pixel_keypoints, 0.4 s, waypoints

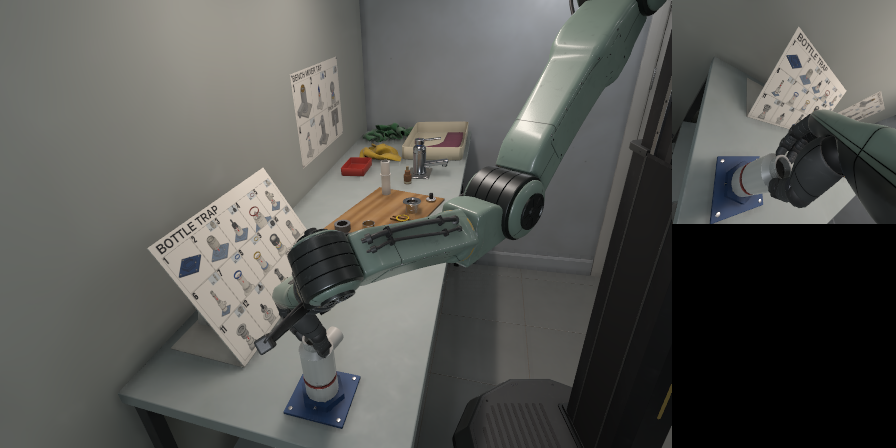R -38 189 670, 25 77 58, -55 -38 74, 34, tips 20 29 149, 31 81 150, 8 82 149, -14 52 67. Base. Camera 617, -10 -88 -47

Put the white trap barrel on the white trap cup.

R456597500488684502467655503t500497500i500503500m500503500r500500500 B500500500
